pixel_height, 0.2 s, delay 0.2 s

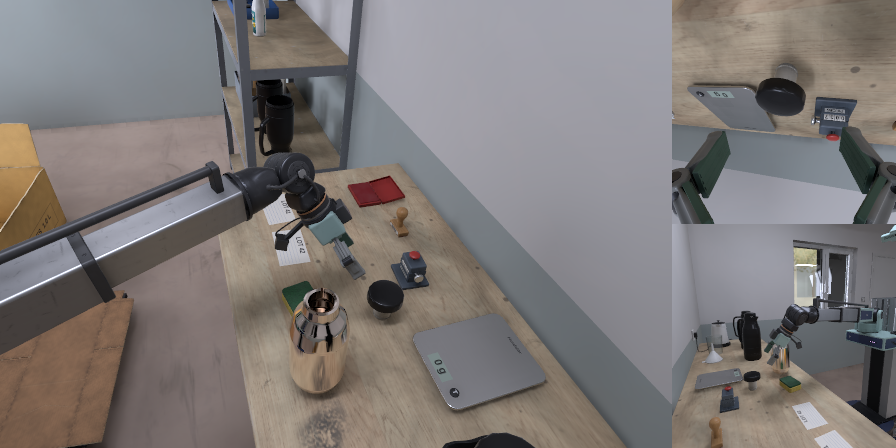R 75 587 588, 57 82 -8, -16 20 97, 96. Base. Camera 739, 4 64 76, 100 -7 0

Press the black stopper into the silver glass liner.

R369274117523533498500 B500500500
